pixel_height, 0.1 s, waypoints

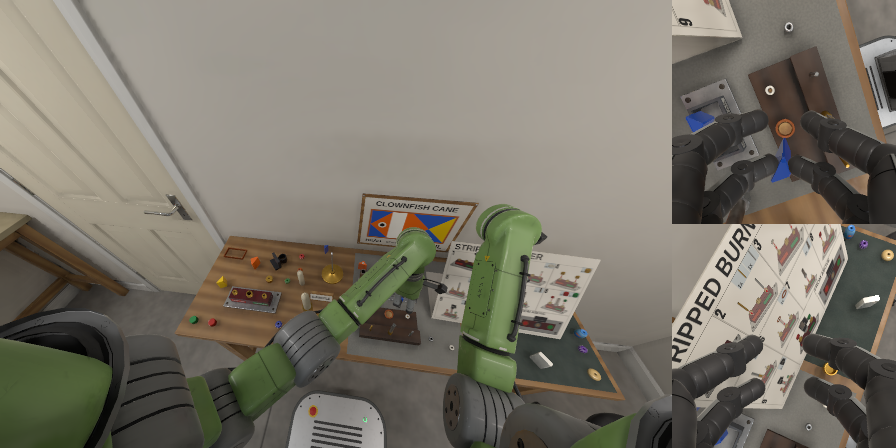R 433 531 301, 48 86 14, 28 -1 -96, 28, tips 18 -23 147, 18 22 146, -18 23 146, -18 -23 146. L 214 665 280, 14 99 -8, -50 0 -87, 23, tips 18 19 147, 18 -19 147, -18 -11 145, -18 11 144. Base. Camera 831, 0 75 67, 100 0 0

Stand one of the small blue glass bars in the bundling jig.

R498271301500501499501t500499500i500500500m500500500r500500500 L406300166500500499501t500501500i500500500m500506498r500494498 B500500500
